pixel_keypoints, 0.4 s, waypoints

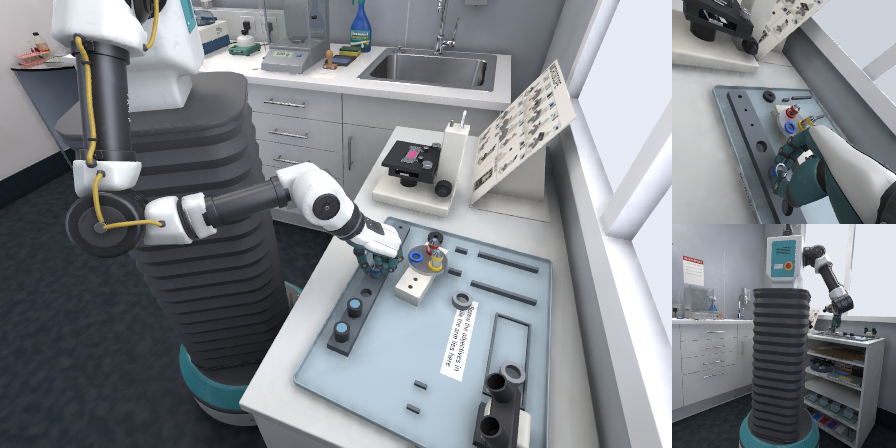R 80 85 695, 3 76 65, 99 -12 10, 16, tips 15 30 124, 24 62 125, 6 61 126, -9 40 65, -21 39 59. Base. Camera 1382, -3 -76 -65

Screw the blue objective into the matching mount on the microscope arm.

R542493500534562501543561499t501510497i499496499m500496498r500500498l500500498 B500500500
